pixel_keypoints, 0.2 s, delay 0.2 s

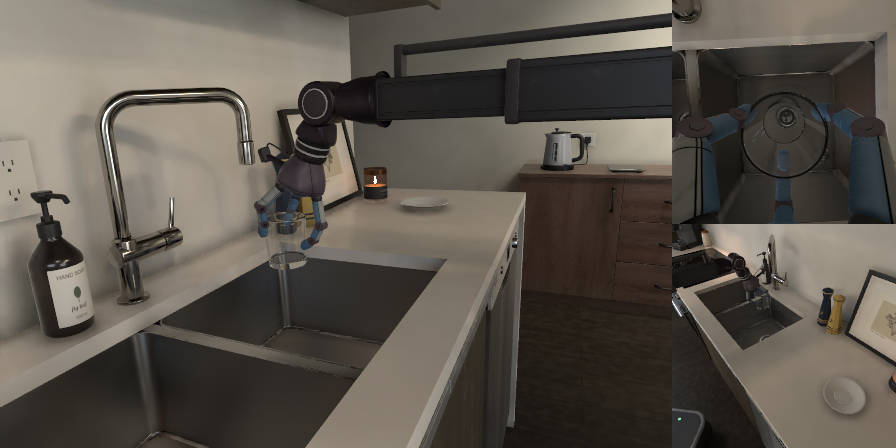R -92 12 856, -31 85 43, 83 2 56, 73, tips 0 -44 146, 39 21 146, -39 22 146. Camera 1232, -5 -97 -25

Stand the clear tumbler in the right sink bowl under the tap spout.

R470445508432529513469529503t501522495i471479488m525486493
